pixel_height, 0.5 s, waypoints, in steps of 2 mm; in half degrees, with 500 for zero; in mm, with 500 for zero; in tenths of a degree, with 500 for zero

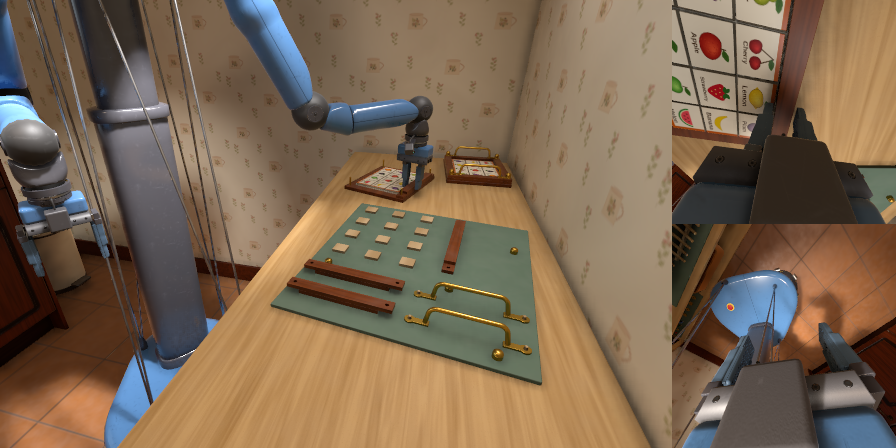R -501 377 606, 0 100 0, -77 0 -63, 94. L 238 401 1092, 0 100 1, 83 0 -56, 31. Base. Camera 1233, 0 44 90, 100 0 0

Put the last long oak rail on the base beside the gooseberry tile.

R072258428 L415179431499500500500 B500500500
